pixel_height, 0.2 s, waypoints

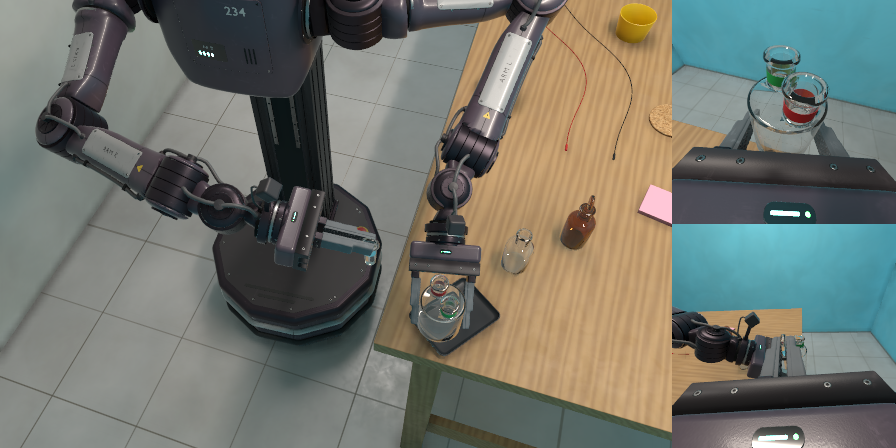R 7 738 466, 97 17 -20, -20 0 -98, 6. L 124 901 423, -11 47 -88, -99 0 13, 69. Camera 1033, -4 83 56, 100 5 0

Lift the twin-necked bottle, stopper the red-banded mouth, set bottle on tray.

R374243295500500500494 L416312141500516500490
